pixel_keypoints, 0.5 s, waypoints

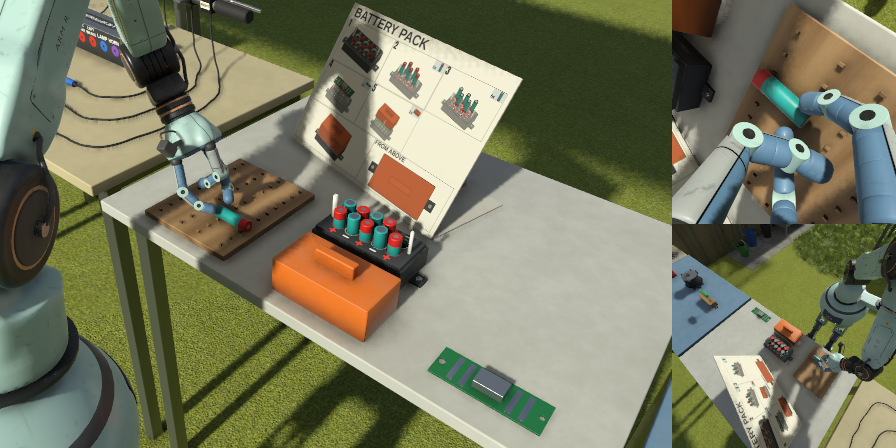R -191 -41 1051, 42 88 22, -68 14 72, 33, tips 0 28 102, 20 11 146, -19 11 147. Base. Camera 662, 6 -80 -60

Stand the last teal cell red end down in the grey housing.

R354377509394470511379476507t500500500i500500500m500500500 B500500500
